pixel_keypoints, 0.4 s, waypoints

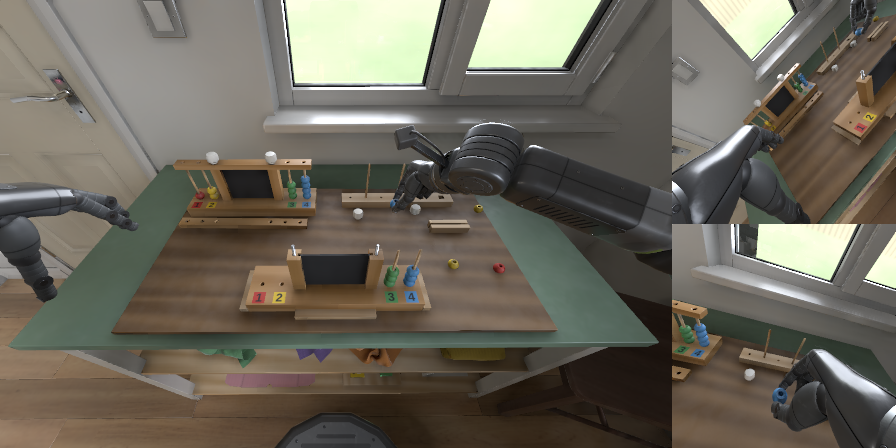R 133 -48 521, -35 58 73, 22 -71 67, 8, tips 15 30 125, 15 63 126, 7 44 65, -10 41 58, -21 41 53. L -333 40 326, 0 69 72, -26 70 -67, 96, tips 15 12 123, 21 -106 124, 4 -106 125, -13 -107 122, -28 -104 102. Base. Head 0 37. Camera 486, 0 -69 -72

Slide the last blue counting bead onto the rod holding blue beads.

R621395323578483336575472331t501509498i501491498m500500499r500500500l501500500 L168435500 B500500500
